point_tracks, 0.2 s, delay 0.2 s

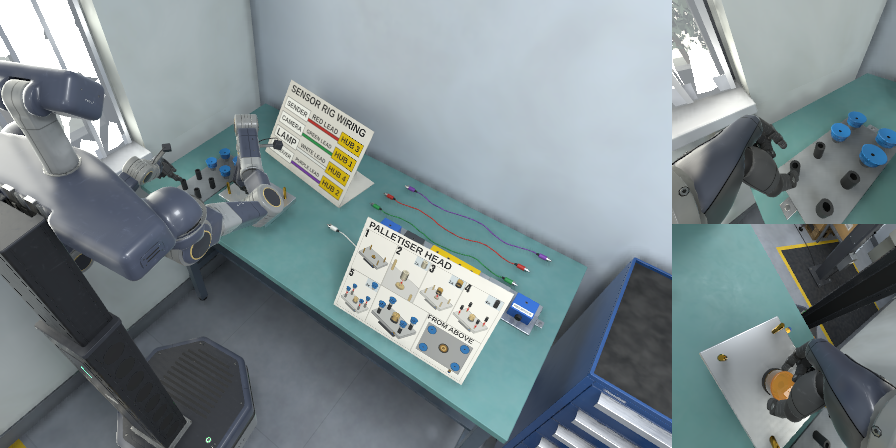R -271 -124 1509, 5 32 95, -20 93 -30, 30, tips 16 15 125, 15 76 126, 6 43 74, -10 40 66, -21 39 60. L -564 -177 1567, 41 32 86, 58 64 -51, 23, tips 15 -20 124, 15 -74 126, 6 -44 74, -10 -40 66, -21 -39 60. Base. Camera 1176, 4 -65 -76
0: (246.8, 171.1, 1.395)
1: (257.0, 179.6, 1.516)
2: (253.2, 193.0, 1.501)
3: (0.016, 0.015, 0.125)
4: (0.015, 0.076, 0.126)
5: (0.006, 0.043, 0.074)
6: (-0.010, 0.040, 0.066)
7: (-0.021, 0.039, 0.060)
10: (149.0, 157.7, 1.464)
11: (177.4, 176.5, 1.556)
12: (172.6, 169.3, 1.578)
13: (0.015, -0.020, 0.124)
14: (0.015, -0.074, 0.126)
15: (0.006, -0.044, 0.074)
16: (-0.010, -0.040, 0.066)
17: (-0.021, -0.039, 0.060)
base: (0.000, 0.000, 0.000)

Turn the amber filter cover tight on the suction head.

0: (246.2, 170.9, 1.395)
1: (256.4, 182.0, 1.514)
2: (253.7, 190.3, 1.504)
3: (0.017, 0.038, 0.120)
4: (0.017, 0.055, 0.121)
5: (0.006, 0.043, 0.069)
6: (-0.010, 0.040, 0.061)
7: (-0.020, 0.040, 0.055)
10: (148.9, 157.7, 1.464)
11: (177.4, 176.4, 1.556)
12: (172.6, 169.3, 1.578)
14: (0.015, -0.073, 0.126)
15: (0.006, -0.043, 0.073)
16: (-0.010, -0.041, 0.066)
17: (-0.022, -0.039, 0.059)
